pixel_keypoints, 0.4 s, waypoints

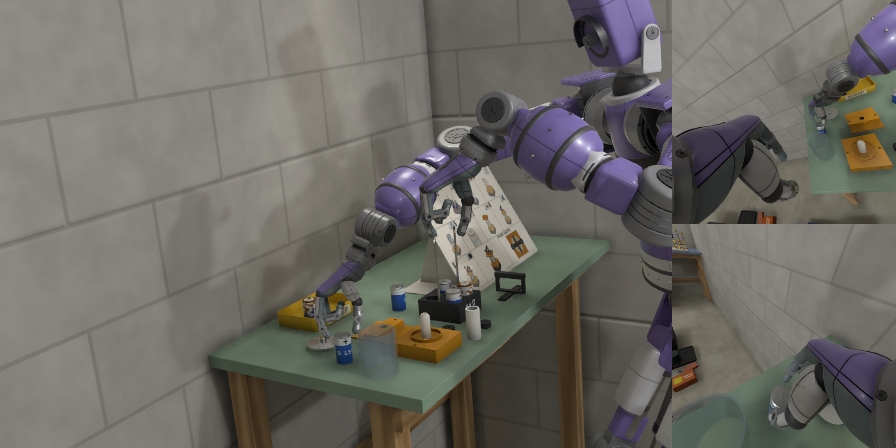R 10 212 1585, 16 97 -17, -98 18 6, 27, tips 15 18 124, 15 76 125, 6 44 74, -10 40 66. L 192 9 1373, 10 97 24, 97 -4 -23, 20, tips 15 -23 124, 15 -72 126, 6 -43 74, -10 -41 66. Base. Camera 643, -11 -97 -23

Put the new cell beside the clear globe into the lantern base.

R495578502514662502495668502t500502500i500498500m500500499r500500500 L604405500621505500595507501t500500500i500500500m500500500r500500500 B500500500
